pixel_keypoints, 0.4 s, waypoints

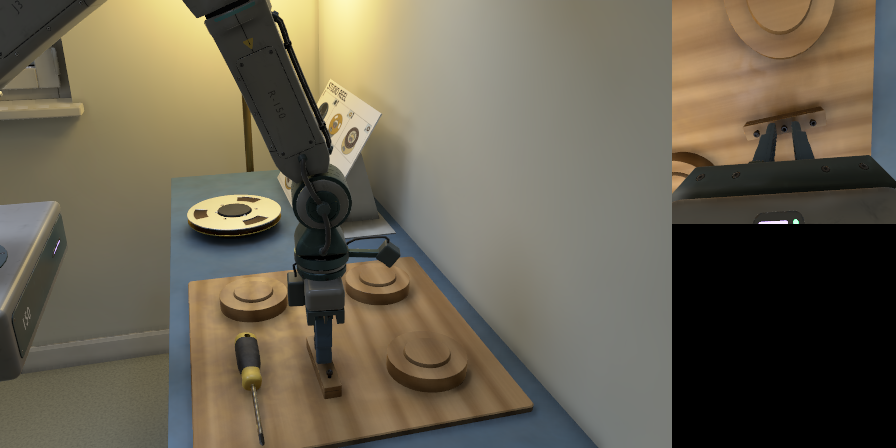R -18 170 800, 0 92 40, 11 40 -91, 20. Base. Camera 1320, 0 -92 -40

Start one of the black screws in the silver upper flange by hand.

R485564498486673487486686510 B500500500
